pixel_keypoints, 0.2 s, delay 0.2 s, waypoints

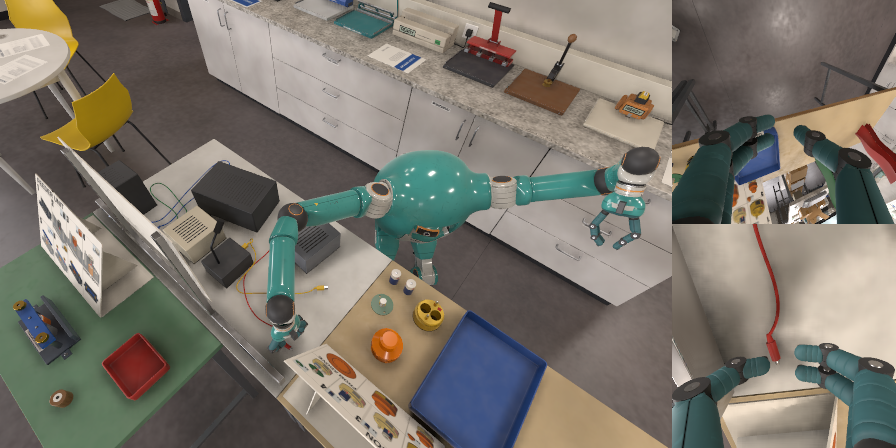R -145 354 1022, -2 60 80, 70 -56 44, 23, tips 0 -22 129, 12 18 130, -12 18 130. L 779 51 949, 2 90 43, 68 30 -66, 20, tips 0 19 146, 12 -18 146, -12 -18 146. Base. Camera 1931, 3 -59 -81

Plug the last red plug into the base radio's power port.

R447650502448678504456666500t500504500i500500501m500500501 L785467500781530497759521503t500500499i500499501m500500500 B500500500
